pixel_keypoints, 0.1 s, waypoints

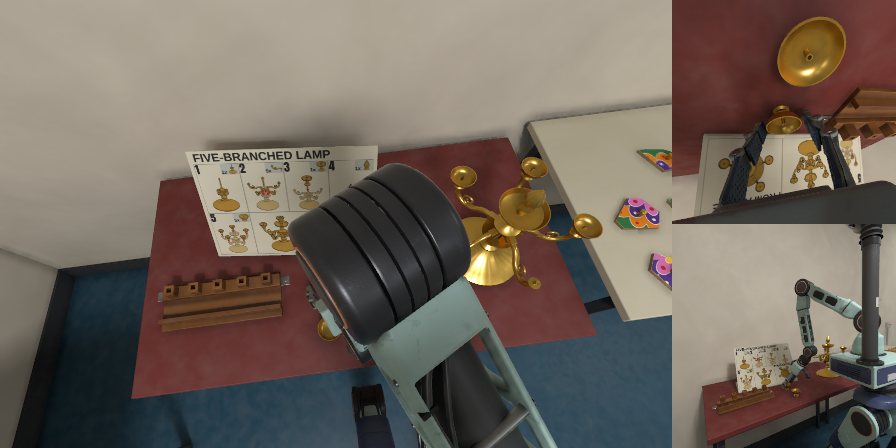R -26 150 789, -28 -12 95, -86 48 -19, 64. Base. Camera 814, -4 -42 -90

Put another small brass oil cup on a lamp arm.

R503614500495584494483594506 B500500500
